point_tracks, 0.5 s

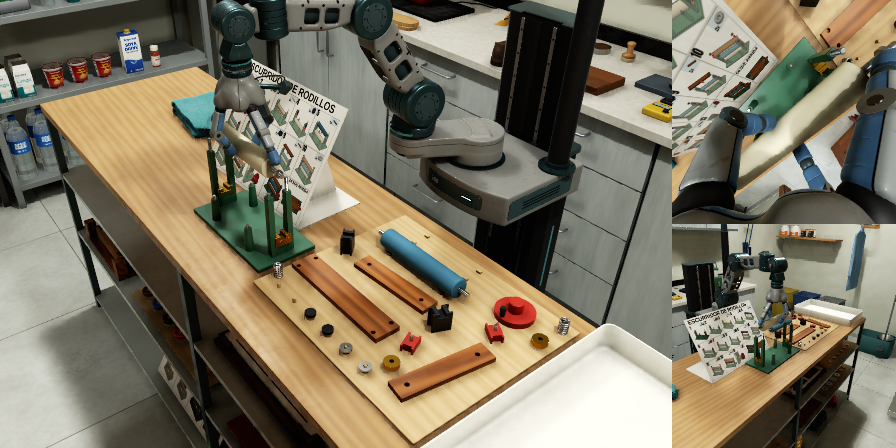R -196 -170 1399, 0 83 56, -80 34 -50, 37, tips 0 -27 156, 126 0 136, 0 30 158, -122 0 140. Base. Camera 875, 0 -83 -56
0: (238.3, 90.4, 1.331)
1: (254.5, 139.6, 1.413)
2: (231.3, 147.1, 1.384)
3: (0.000, -0.027, 0.156)
4: (0.126, 0.000, 0.136)
5: (0.000, 0.030, 0.158)
6: (-0.122, 0.000, 0.140)
base: (0.000, 0.000, 0.000)

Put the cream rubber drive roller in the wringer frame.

0: (239.0, 96.3, 1.339)
1: (252.4, 145.7, 1.417)
2: (235.4, 151.4, 1.396)
3: (0.000, -0.006, 0.146)
5: (0.000, 0.000, 0.143)
6: (-0.115, 0.000, 0.145)
